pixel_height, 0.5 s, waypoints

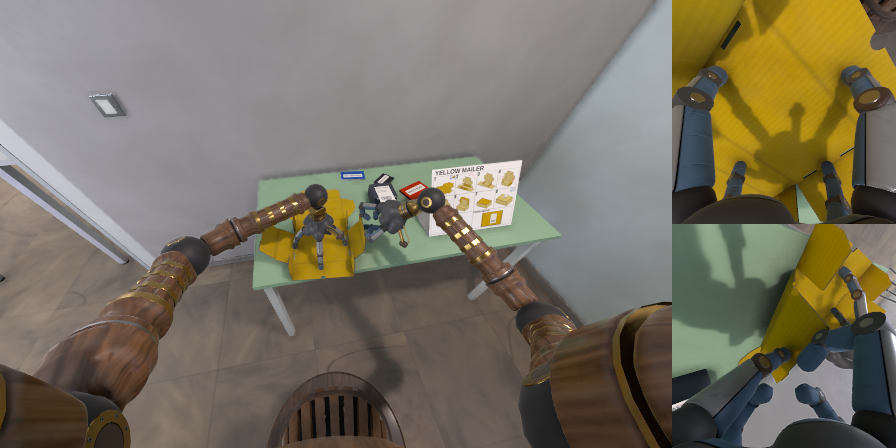R 122 689 594, -63 73 25, -68 -68 27, 14, tips 0 1 178, 34 0 132, 0 34 132, -34 0 132. L -70 799 583, 0 100 0, 7 0 -100, 195, tips 0 110 179, 110 0 179, 0 -110 179, -110 0 179. Base. Camera 816, 0 75 66, 100 0 0

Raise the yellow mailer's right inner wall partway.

R352223143500503500499t500501501i500500500m500500500r500500500 L319246000500500501490t500496502i496498502m502503501r504499501 B500500500
